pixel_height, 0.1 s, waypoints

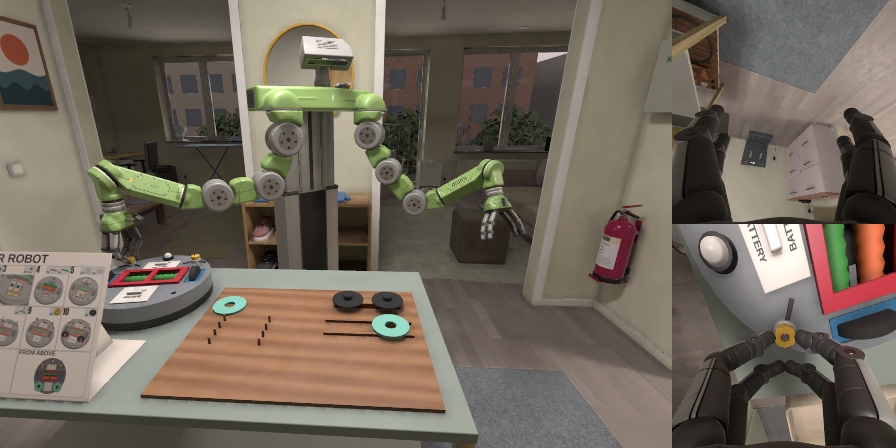R -667 408 945, 0 100 0, -20 0 -98, 20, tips 18 -16 146, 18 19 147, -18 7 143, -18 -6 143. L 621 432 1154, 13 90 -42, 96 0 29, 126, tips 18 74 147, 18 -74 147, -18 -74 147, -18 74 147. Base. Camera 506, 0 31 95, 100 1 0

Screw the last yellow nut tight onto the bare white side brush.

R127254098500552500486t500509497i500487496m500498499r500502499 L502234073500500500500 B500501500
